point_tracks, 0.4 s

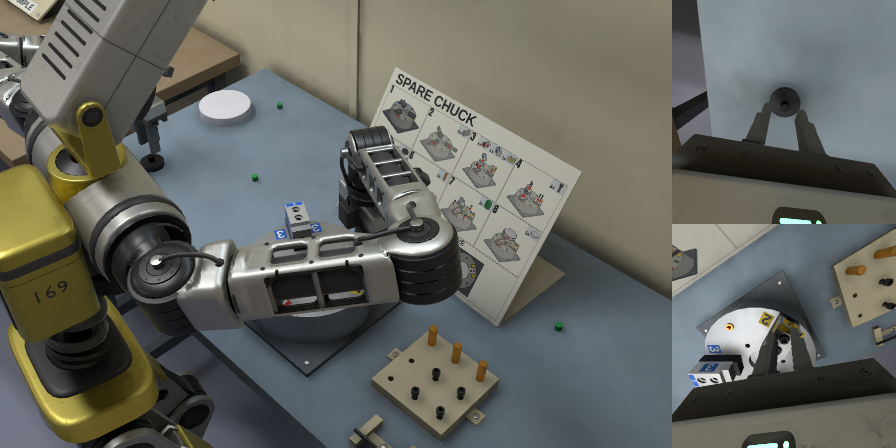R 51 44 1267, 1 74 68, 46 60 -65, 19. L -395 -172 1627, 0 73 68, 70 49 -53, 34. Base. Camera 1032, -1 -74 -68
0: (367.4, 193.9, 1.186)
1: (360.0, 242.3, 1.280)
2: (371.5, 256.9, 1.255)
10: (138.0, 93.5, 1.546)
11: (155.3, 147.3, 1.613)
12: (140.8, 136.3, 1.642)
base: (0.000, 0.000, 0.000)

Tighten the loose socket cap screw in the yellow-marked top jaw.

0: (366.8, 193.6, 1.187)
1: (361.3, 245.9, 1.274)
2: (369.1, 252.5, 1.262)
